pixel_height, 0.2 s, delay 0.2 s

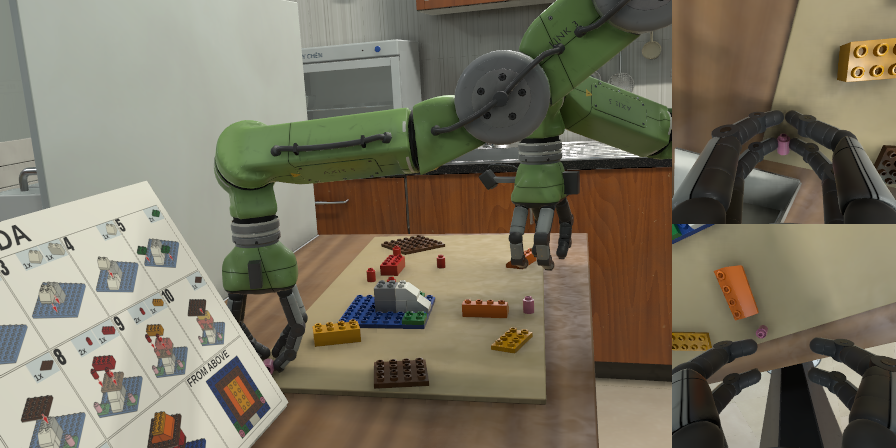R 279 291 1022, 0 100 0, 53 0 85, 51, tips 18 -34 133, 18 34 133, -18 34 133, -18 -34 133. L -113 342 869, 0 100 0, 100 0 -2, 1, tips 19 8 145, 18 -8 144, -18 -14 147, -18 14 147. Base. Camera 366, -2 20 98, 100 8 0

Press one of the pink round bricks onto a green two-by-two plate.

R542262074500500500501t500500500i500500500m500500500r500500500 L268340042500508500499t500500500i500500500m500508498r500493497 B500500500
